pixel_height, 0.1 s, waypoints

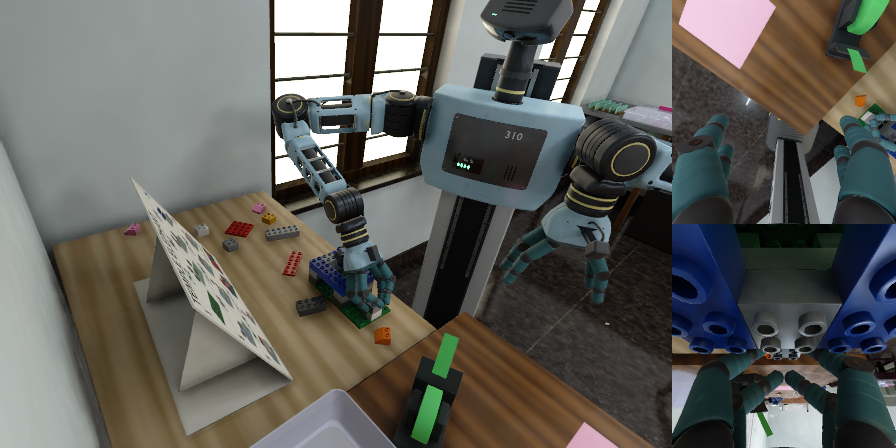R 135 570 607, 39 79 -48, 77 0 64, 32, tips 18 -23 131, 19 26 131, -19 8 127, -19 -8 127. L 378 373 474, 0 100 0, -97 0 25, 112, tips 19 66 131, 19 -66 131, -19 -66 131, -19 66 131. Base. Camera 624, 4 53 85, 100 -8 0

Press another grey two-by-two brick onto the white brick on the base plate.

R377293075500500499520t501491500i500510499m500519503r500481503 L550277252 B500500500
